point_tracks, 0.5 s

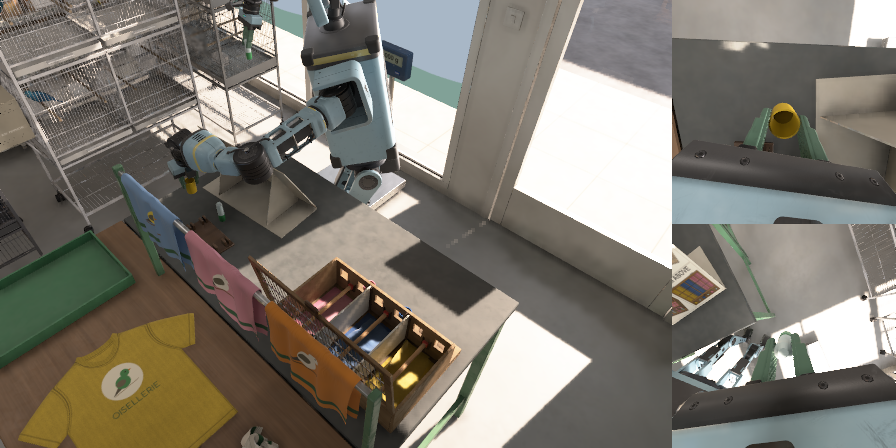R -356 -721 1925, -22 78 58, -56 -59 58, 21. L -523 -149 1723, -13 55 83, 82 -41 40, 37. Base. Camera 1242, 0 -70 -72
0: (249.6, 11.6, 1.855)
1: (248.3, 44.6, 1.914)
2: (243.8, 40.8, 1.937)
10: (184.5, 159.5, 1.623)
11: (196.3, 178.6, 1.734)
12: (181.3, 184.5, 1.711)
base: (0.000, 0.000, 0.000)

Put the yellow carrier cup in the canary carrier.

0: (249.6, 11.6, 1.855)
1: (248.1, 44.4, 1.915)
2: (244.0, 41.0, 1.936)
10: (183.5, 151.5, 1.535)
11: (194.1, 172.3, 1.645)
12: (180.0, 179.0, 1.620)
